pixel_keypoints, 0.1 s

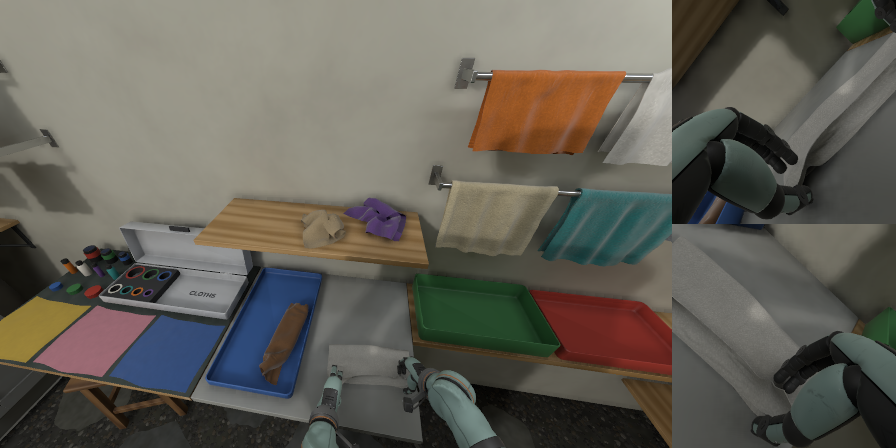R 188 434 673, -18 80 57, -4 -59 81, 34, tips 13 16 105, 17 63 105, 3 63 105. L 2 439 665, 7 41 91, -13 91 -40, 22, tips 13 -22 105, 18 -56 106, 4 -58 105. Base. Head 9 36. Camera 770, 0 -81 -59

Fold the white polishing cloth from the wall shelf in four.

R582701500568745507564719494t500506500i500496500m500496500 L496752501499746504501726498t500495500i500507500m500504501 B500500500 E500500
